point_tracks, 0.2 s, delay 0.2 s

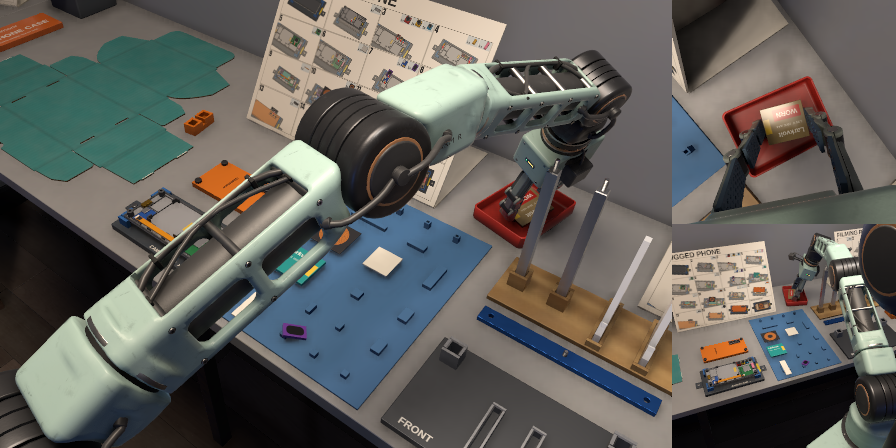R 306 -40 977, 2 43 90, 86 -47 20, 63. Base. Camera 671, 1 -73 -68
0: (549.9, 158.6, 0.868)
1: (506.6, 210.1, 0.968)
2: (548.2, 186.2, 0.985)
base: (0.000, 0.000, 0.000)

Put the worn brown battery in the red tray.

0: (549.7, 159.1, 0.869)
1: (502.5, 212.8, 0.968)
2: (551.8, 184.5, 0.987)
